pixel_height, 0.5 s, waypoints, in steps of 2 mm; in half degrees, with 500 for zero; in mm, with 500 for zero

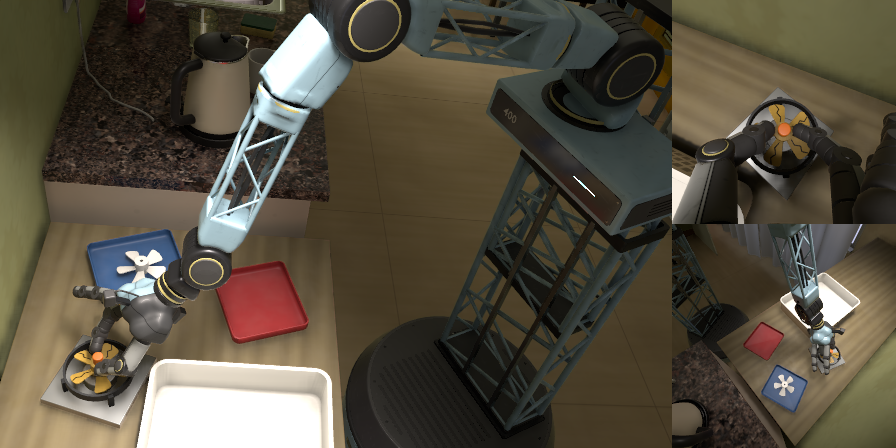R -242 1089 734, -60 76 -23, -39 -4 92, 23, tips 0 -24 176, 30 125 157, 0 22 178, -30 124 157. Camera 1974, 11 69 71, 99 -16 0

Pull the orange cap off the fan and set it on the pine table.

R101351445500500500477t500510498i500498502m500488497r500498502
